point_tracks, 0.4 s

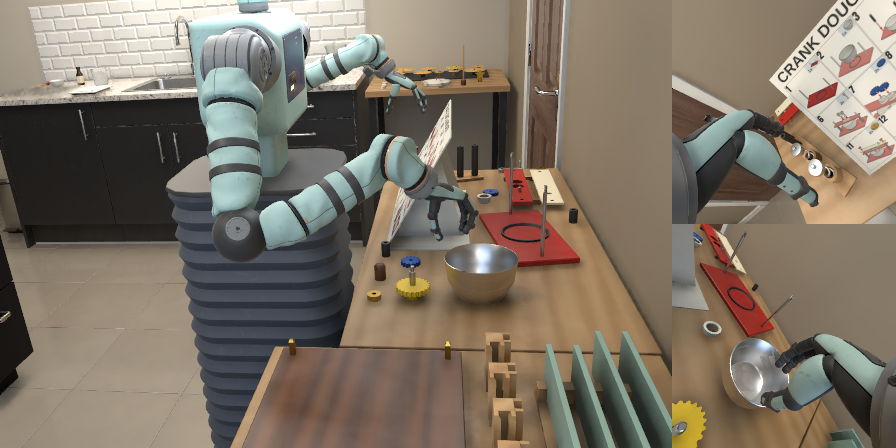R 218 12 1184, 20 89 40, 94 -30 19, 37, tips 13 12 105, 20 60 106, 5 62 105. L 199 -324 1815, 7 93 36, -99 2 15, 81, tips 13 10 103, 18 -89 104, 3 -89 105. Base. Camera 605, -7 -93 -36
0: (443.7, 169.7, 1.136)
1: (438.3, 234.1, 1.179)
2: (465.8, 225.0, 1.189)
3: (0.013, 0.012, 0.105)
4: (0.020, 0.060, 0.106)
5: (0.005, 0.062, 0.105)
10: (403.2, 66.6, 1.772)
11: (386.9, 110.2, 1.823)
12: (422.3, 108.7, 1.808)
13: (0.013, 0.010, 0.103)
14: (0.018, -0.089, 0.104)
15: (0.003, -0.089, 0.105)
base: (0.000, 0.000, 0.000)

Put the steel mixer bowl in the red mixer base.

0: (441.6, 188.7, 1.143)
1: (440.7, 251.0, 1.187)
2: (461.8, 242.1, 1.199)
3: (0.013, 0.020, 0.104)
4: (0.020, 0.057, 0.105)
5: (0.005, 0.058, 0.105)
10: (403.2, 66.7, 1.772)
11: (386.9, 110.2, 1.823)
12: (422.3, 108.7, 1.808)
